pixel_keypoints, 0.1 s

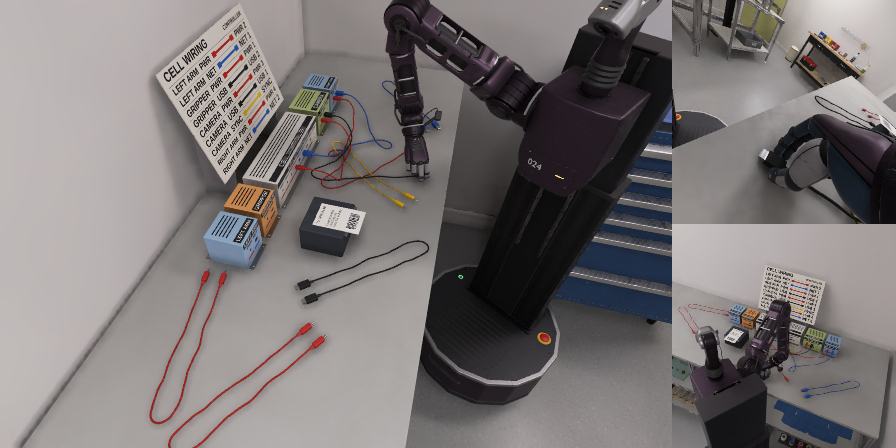R 249 -147 1250, 14 67 73, 5 73 -68, 17, tips 13 24 105, 20 53 105, 5 56 105, -8 34 55, -18 33 50. Base. Camera 831, 0 -68 -73

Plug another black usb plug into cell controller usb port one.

R584374500582419498585428503t500504500i500496500m500496500r500500500l500500500
